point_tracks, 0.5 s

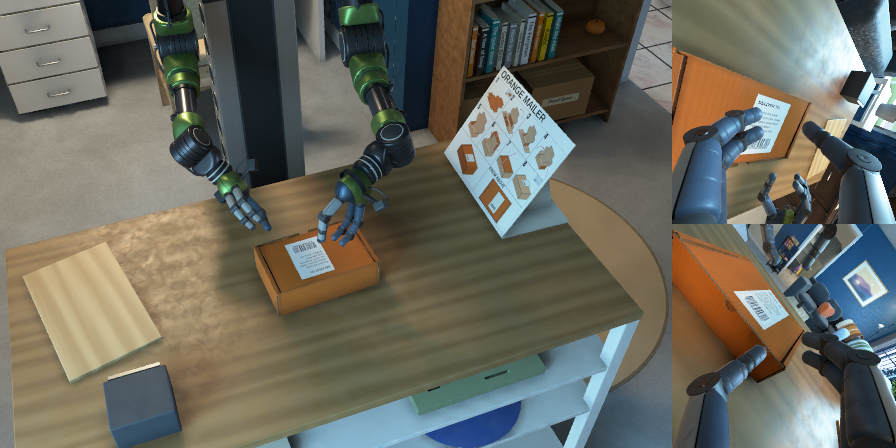R -171 -3 1630, 58 72 -37, -38 -16 -91, 39, tips 0 -29 146, 12 27 147, -12 27 146. L -9 25 1529, -41 87 27, -60 -3 -80, 43, tips 0 29 146, 12 -32 147, -12 -30 147. Base. Camera 1241, -2 -72 -70
0: (230.4, 184.2, 1.674)
1: (264.9, 223.8, 1.657)
2: (252.5, 219.7, 1.603)
3: (0.000, -0.029, 0.146)
4: (0.012, 0.027, 0.147)
5: (-0.012, 0.027, 0.146)
10: (354.5, 184.8, 1.496)
11: (321.3, 234.7, 1.504)
12: (339.4, 235.4, 1.554)
13: (0.000, 0.029, 0.146)
14: (0.012, -0.032, 0.147)
15: (-0.012, -0.030, 0.147)
base: (0.000, 0.000, 0.000)

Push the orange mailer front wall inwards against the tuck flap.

0: (277.5, 183.0, 1.739)
1: (309.8, 223.9, 1.719)
2: (276.7, 232.2, 1.691)
3: (0.000, -0.043, 0.146)
4: (0.012, 0.042, 0.147)
5: (-0.012, 0.042, 0.147)
10: (407.6, 135.8, 1.490)
11: (374.2, 186.2, 1.499)
12: (389.8, 188.3, 1.547)
14: (0.012, -0.028, 0.146)
15: (-0.012, -0.028, 0.147)
